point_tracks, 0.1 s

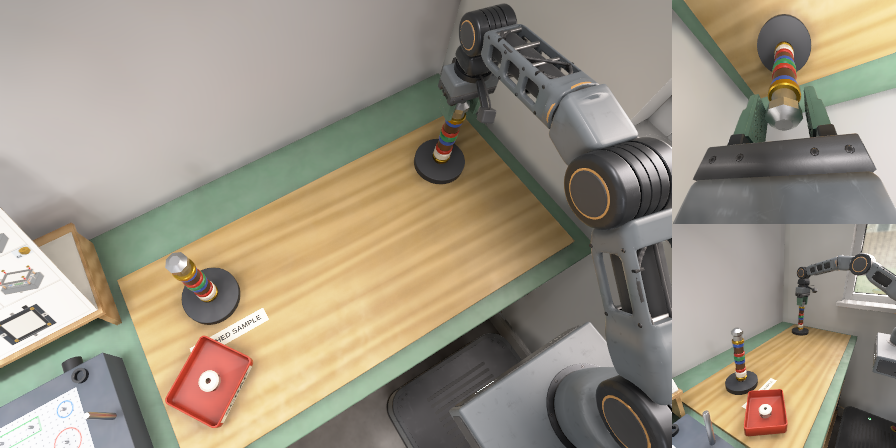R 253 -240 873, 2 42 91, -95 29 -12, 47. Base. Camera 1717, -1 -42 -91
0: (474.6, 61.1, 0.764)
1: (473.0, 101.7, 0.877)
2: (443.2, 110.1, 0.869)
base: (0.000, 0.000, 0.000)

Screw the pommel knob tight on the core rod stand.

0: (474.5, 61.2, 0.764)
1: (467.8, 96.5, 0.883)
2: (448.3, 115.5, 0.863)
